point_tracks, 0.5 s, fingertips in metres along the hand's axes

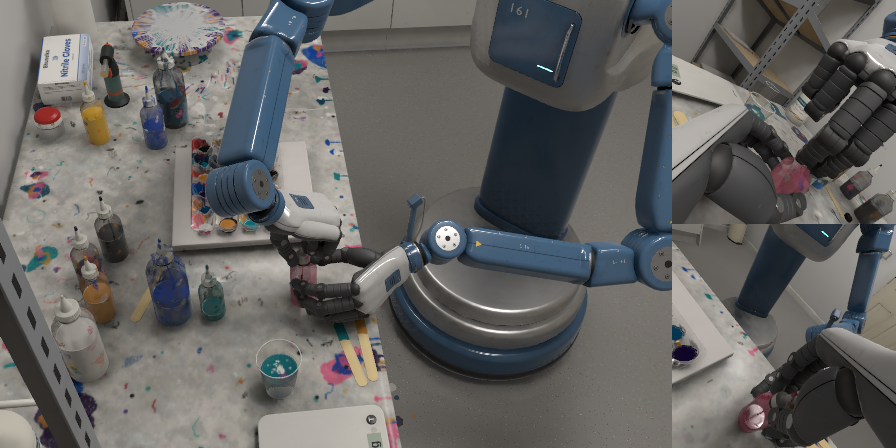R -62 57 1371, -5 68 73, 88 -33 36, 16, tips 21 47 177, 34 83 177, 10 85 178, -14 61 79, -31 59 72. L -57 98 1412, -96 -3 28, 22 -68 70, 43, tips 25 -33 177, 31 -98 179, 6 -97 178, -18 -96 173, -39 -91 155. Camera 1180, 3 -68 -73
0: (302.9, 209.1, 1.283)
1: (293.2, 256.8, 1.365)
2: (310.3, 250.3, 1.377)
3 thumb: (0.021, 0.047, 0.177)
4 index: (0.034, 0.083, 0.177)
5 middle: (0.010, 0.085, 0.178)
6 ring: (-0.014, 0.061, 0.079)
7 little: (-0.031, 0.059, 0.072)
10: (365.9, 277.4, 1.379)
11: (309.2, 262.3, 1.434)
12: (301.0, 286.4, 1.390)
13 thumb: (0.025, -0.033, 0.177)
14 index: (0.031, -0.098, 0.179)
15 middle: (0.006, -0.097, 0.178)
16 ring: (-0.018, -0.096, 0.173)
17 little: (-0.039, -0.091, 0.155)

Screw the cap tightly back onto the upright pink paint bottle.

0: (301.7, 208.3, 1.286)
1: (296.7, 251.2, 1.377)
2: (306.1, 255.7, 1.370)
3 thumb: (0.026, 0.086, 0.160)
4 index: (0.030, 0.066, 0.171)
5 middle: (0.008, 0.065, 0.168)
7 little: (-0.030, 0.059, 0.072)
10: (365.8, 279.0, 1.384)
11: (308.5, 267.0, 1.434)
12: (302.2, 285.5, 1.401)
13 thumb: (0.023, -0.077, 0.163)
14 index: (0.029, -0.073, 0.171)
15 middle: (0.006, -0.083, 0.173)
16 ring: (-0.017, -0.091, 0.172)
